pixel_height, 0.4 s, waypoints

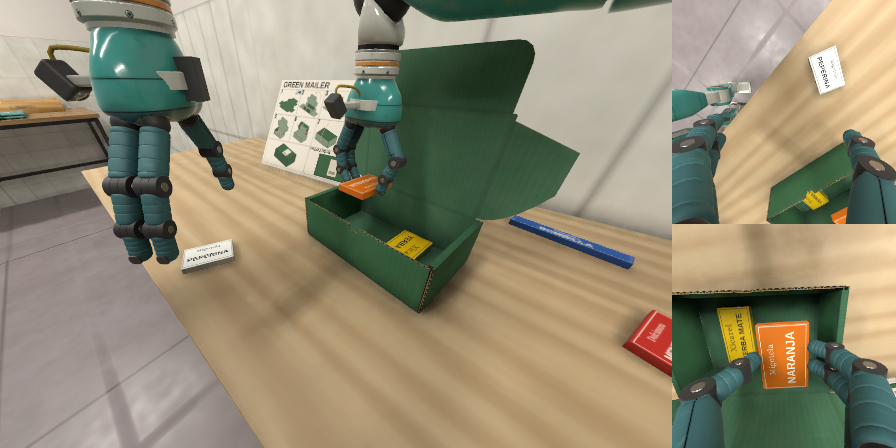R 51 147 365, -2 100 0, -68 -1 73, 49, tips 0 -33 145, 12 33 146, -12 33 146. L -154 118 220, 0 100 -1, 1 1 100, 126, tips 0 75 145, 12 -74 147, -12 -74 147. Base. Head 0 33. Camera 270, 0 55 84, 100 0 0

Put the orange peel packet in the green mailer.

R364204073500500499485t500516496i500487497m500487497 L196204152500500500499t500500500i500500500m500500500 B500500500
